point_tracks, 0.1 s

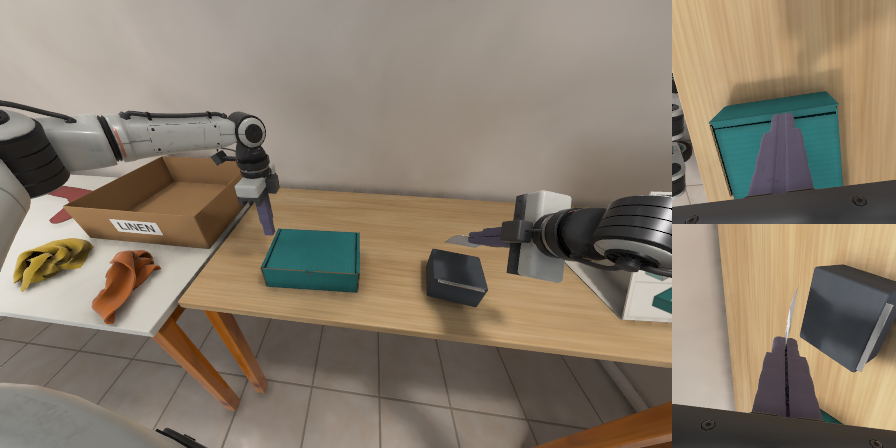R 306 31 485, -3 9 100, -20 98 -9, 0. L -181 16 608, 0 79 61, 8 -61 79, 0. Base. Camera 509, 0 -79 -61
0: (524.6, 235.6, 0.366)
1: (476.7, 232.7, 0.486)
2: (475.4, 241.9, 0.484)
10: (259.2, 189.9, 0.534)
11: (269.5, 226.6, 0.616)
12: (267.1, 231.2, 0.600)
base: (0.000, 0.000, 0.000)

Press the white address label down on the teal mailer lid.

0: (522.6, 235.8, 0.366)
1: (475.4, 232.8, 0.486)
2: (474.0, 241.8, 0.484)
10: (259.1, 189.9, 0.534)
11: (269.5, 226.6, 0.616)
12: (267.1, 231.3, 0.600)
